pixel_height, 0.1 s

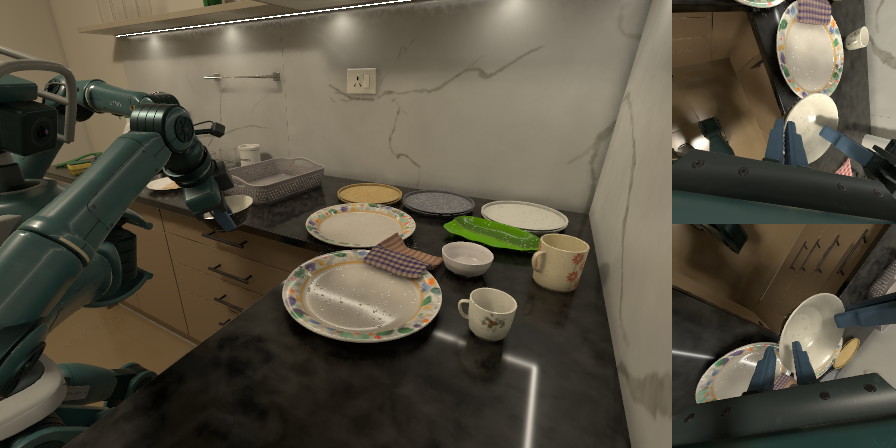R -205 238 583, 13 84 52, -34 -46 82, 24. L -249 232 678, 51 82 -27, 35 -48 -80, 4. Camera 424, -1 40 92, 100 2 0

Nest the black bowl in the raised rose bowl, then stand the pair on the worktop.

R222210202500500500503 L217197193500500500496
